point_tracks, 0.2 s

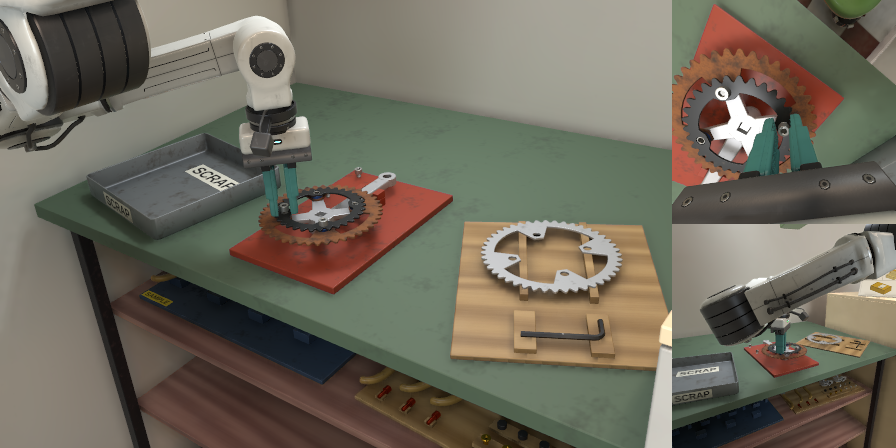R -77 -28 1103, 8 87 48, -99 12 -5, 17. Base. Camera 575, -9 -87 -48
0: (271.9, 126.2, 1.045)
1: (294.9, 201.8, 1.104)
2: (269.5, 204.9, 1.102)
base: (0.000, 0.000, 0.000)

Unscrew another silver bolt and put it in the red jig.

0: (272.3, 123.8, 1.043)
1: (289.5, 200.4, 1.101)
2: (275.7, 202.1, 1.100)
